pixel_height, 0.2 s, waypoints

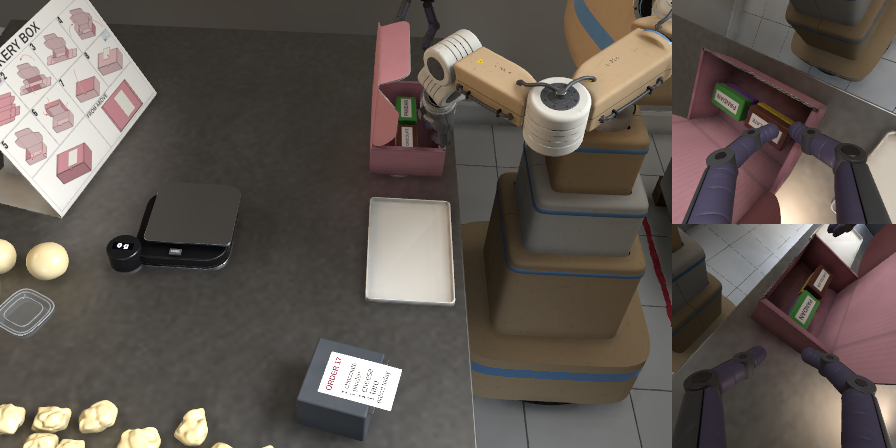R 196 989 1513, -1 72 -69, -83 -39 -39, 35, tips 0 -26 146, 0 25 147. L 210 999 1220, 6 87 50, 39 44 -81, 9, tips 0 13 146, 0 -13 147. Base. Camera 1114, 1 72 69, 100 -2 0

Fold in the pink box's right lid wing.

R399037126486522485507t500496500i500504500 L433120110487523517491t500495500i500505500 B500500500
